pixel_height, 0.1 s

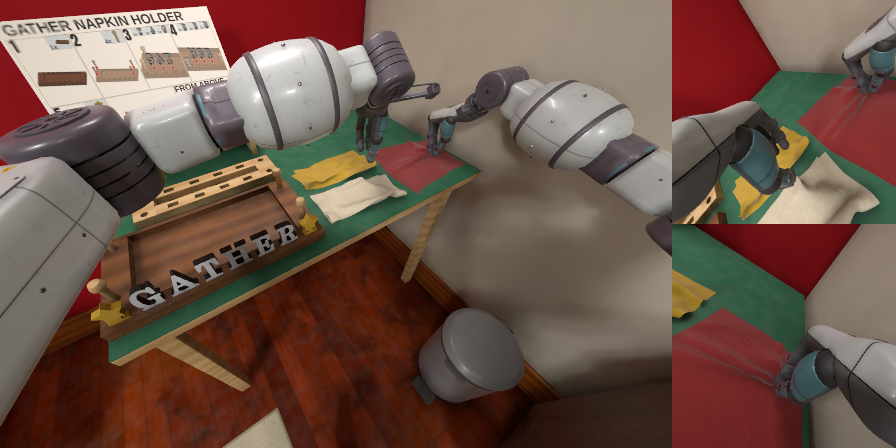R 327 434 725, -1 100 0, -39 0 92, 0, tips 21 47 154, 30 64 155, 6 61 154. L 89 355 588, 0 100 0, 13 0 -99, 36, tips 21 -30 153, 30 -86 155, 5 -86 154. Base. Camera 457, 0 75 67, 100 0 0

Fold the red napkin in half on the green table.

R433148020500500500500t501516495i499489496m500498499 L369149101500500500505t500503500i500497500m500496500 B500500500
